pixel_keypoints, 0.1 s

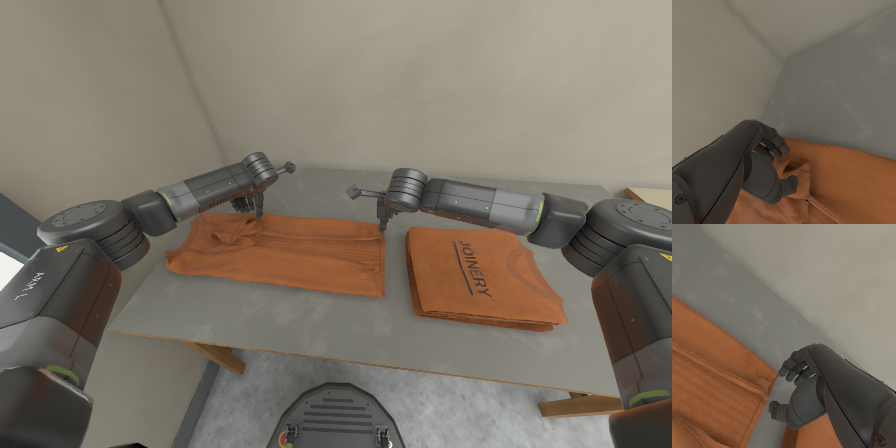R 133 -7 651, 0 69 73, 11 -72 68, 39, tips 15 20 124, 21 74 125, 4 74 125, -13 73 121, -27 76 109. L -265 -42 729, -10 75 66, 69 52 -49, 34, tips 15 -23 124, 21 -71 125, 4 -72 125, -13 -72 122, -28 -74 109. Base. Head 2 44. Camera 576, 0 -68 -73

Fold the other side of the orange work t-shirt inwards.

R551445500545504504544486495t500500500i500500500m500500500r500500500l500500500 L413434507424489501413473511t500509500i500491500m500491500r500491500l500492500 B500500500 E499500
